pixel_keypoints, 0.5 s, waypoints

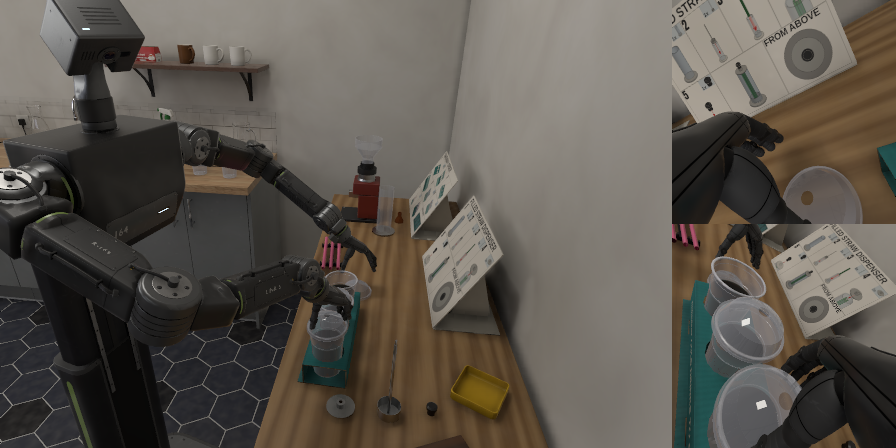R -20 226 1019, -7 88 47, 78 -24 57, 72, tips 12 -5 105, 18 79 105, 3 81 105, -11 74 102, -23 76 91. L 72 146 1353, 0 96 27, -99 4 -14, 81, tips 12 12 102, 18 -90 104, 3 -91 105, -11 -91 102, -23 -89 85. Base. Camera 808, 2 -90 -43

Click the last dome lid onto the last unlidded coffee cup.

R495575498479646502504628493t501506501i500495501m500498500r500499500l500500500 L522513500t500501500i500500500m500500500r500500500l499500500 B500500500
